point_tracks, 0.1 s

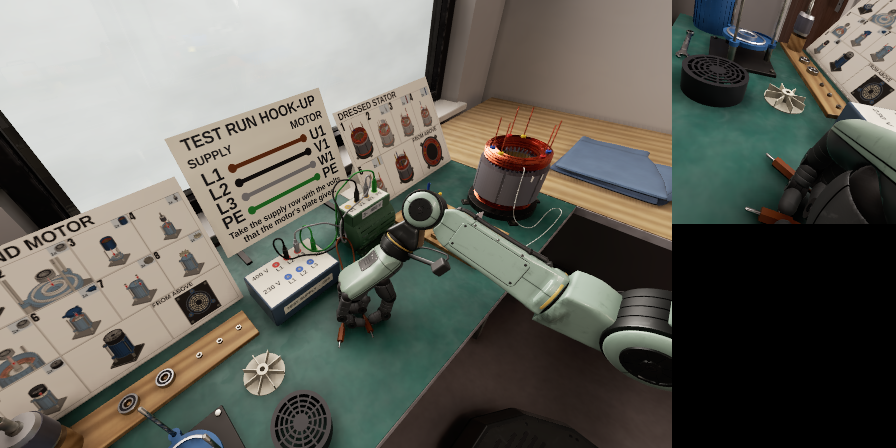R 61 204 622, 8 89 45, -99 14 -9, 0, tips 22 42 129, 25 67 131, 8 52 89, -13 48 80. Camera 1362, -7 -76 -65
0: (362.2, 275.0, 0.568)
1: (369.3, 321.7, 0.623)
2: (359.8, 323.3, 0.621)
3: (0.022, 0.042, 0.129)
4: (0.025, 0.067, 0.131)
5: (0.008, 0.052, 0.089)
6: (-0.013, 0.048, 0.080)

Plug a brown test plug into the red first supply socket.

0: (362.2, 274.8, 0.566)
1: (369.2, 321.5, 0.622)
2: (359.6, 323.1, 0.620)
3: (0.022, 0.044, 0.127)
4: (0.025, 0.064, 0.129)
5: (0.008, 0.052, 0.087)
6: (-0.013, 0.048, 0.078)
